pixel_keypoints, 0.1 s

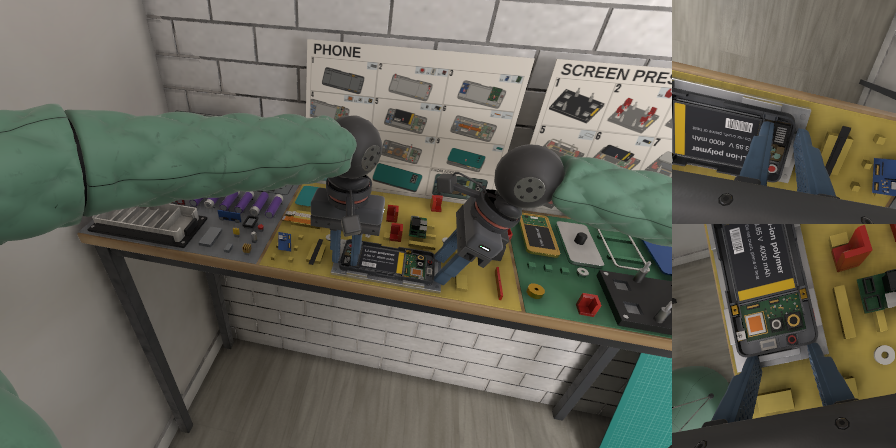R 184 72 677, -41 67 63, 22 -60 77, 46. L 16 55 685, -2 79 61, -98 -15 15, 21. Camera 488, 3 -79 -62

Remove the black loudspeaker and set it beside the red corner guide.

R641496504596581506597545500 L508462503496544502516549503
